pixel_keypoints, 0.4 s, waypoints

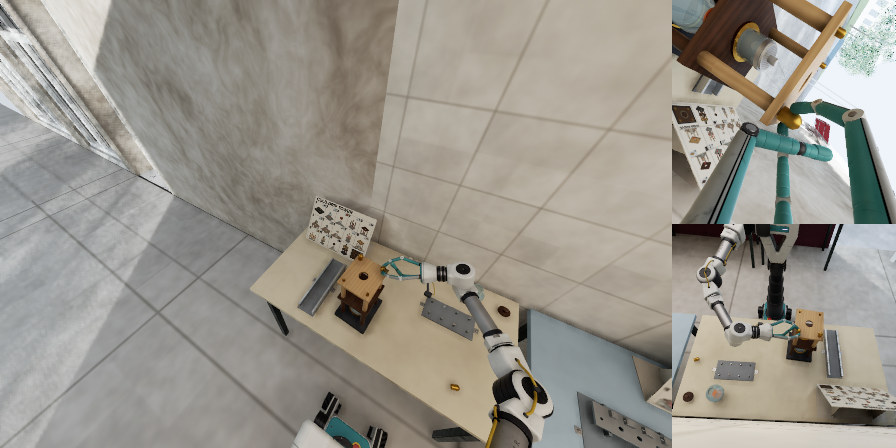R 206 199 951, -91 3 41, -31 -71 -63, 44, tips 0 53 154, 15 7 199, -14 6 199. Base. Camera 1147, 0 -70 -71

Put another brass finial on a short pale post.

R577571501548576505546561497t500500500i508504500m493504500
